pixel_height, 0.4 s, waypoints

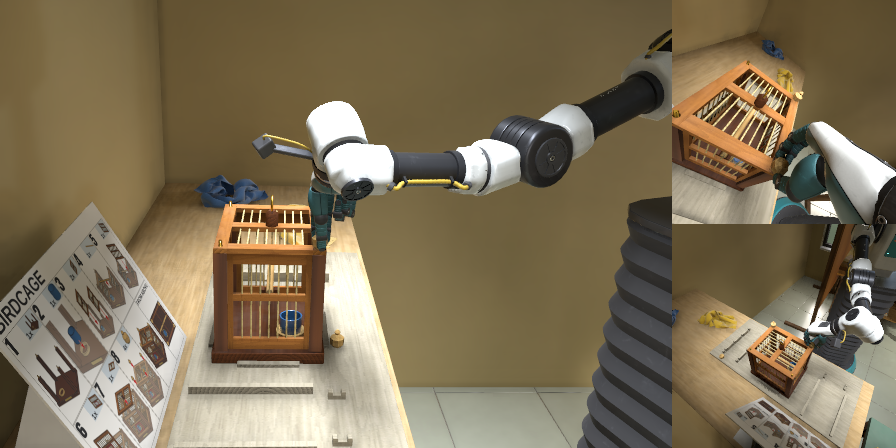R -5 379 961, -1 100 0, 1 0 100, 16, tips 13 31 124, 24 63 125, 6 62 124, -11 43 56, -22 42 51. Base. Camera 621, 2 34 94, 100 -5 0

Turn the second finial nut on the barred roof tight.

R319237242500482499487t501501500i500500499m500500499r500500500l501500500 B500500500
